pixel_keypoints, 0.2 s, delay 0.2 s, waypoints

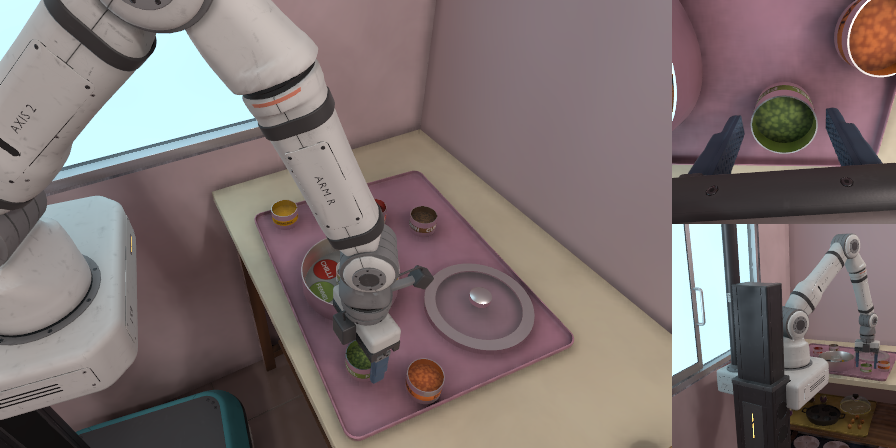R 42 203 713, 1 73 68, 48 60 -64, 72. Base. Camera 680, -2 -73 -68

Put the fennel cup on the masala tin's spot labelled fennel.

R529621501514665491538718510 B500500500
